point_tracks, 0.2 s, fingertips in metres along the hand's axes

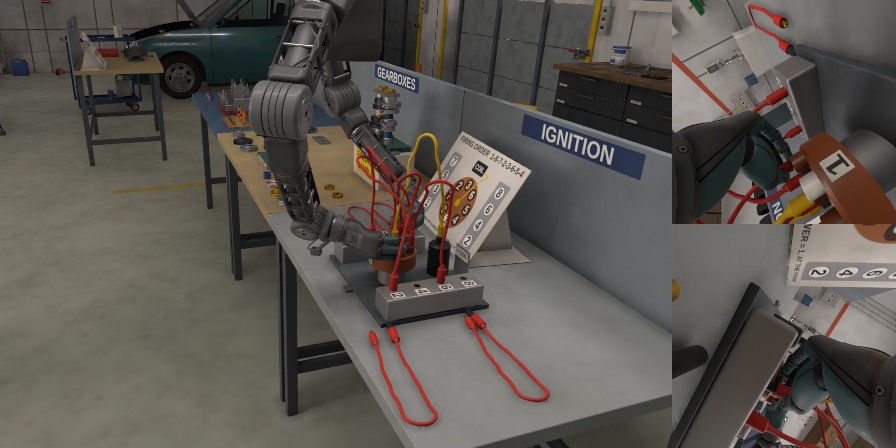R 161 8 1542, -65 39 -65, 75 27 -60, 11, tips 2 32 124, 23 57 126, 4 60 125, -14 58 123. L 149 52 1349, 87 0 49, -44 -44 78, 8, tips 7 -35 123, 23 -57 125, 3 -59 125, -14 -56 122. Base. Camera 1500, 2 -92 -39
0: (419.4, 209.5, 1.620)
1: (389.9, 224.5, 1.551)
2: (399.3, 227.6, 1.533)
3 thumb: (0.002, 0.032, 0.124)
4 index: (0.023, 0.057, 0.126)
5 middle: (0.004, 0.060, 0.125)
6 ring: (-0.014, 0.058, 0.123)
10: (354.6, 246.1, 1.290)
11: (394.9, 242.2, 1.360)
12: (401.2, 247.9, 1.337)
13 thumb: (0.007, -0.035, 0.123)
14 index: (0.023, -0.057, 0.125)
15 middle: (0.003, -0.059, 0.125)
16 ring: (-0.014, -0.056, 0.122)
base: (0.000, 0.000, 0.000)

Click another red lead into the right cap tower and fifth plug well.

0: (417.0, 212.6, 1.629)
1: (389.3, 229.1, 1.558)
2: (395.3, 231.3, 1.546)
3 thumb: (0.019, 0.073, 0.105)
4 index: (0.019, 0.035, 0.116)
5 middle: (0.005, 0.050, 0.120)
6 ring: (-0.012, 0.049, 0.120)
10: (355.9, 248.1, 1.295)
11: (396.7, 245.6, 1.363)
12: (401.2, 249.7, 1.347)
13 thumb: (0.019, -0.071, 0.106)
14 index: (0.020, -0.037, 0.116)
15 middle: (0.005, -0.050, 0.121)
16 ring: (-0.012, -0.049, 0.120)
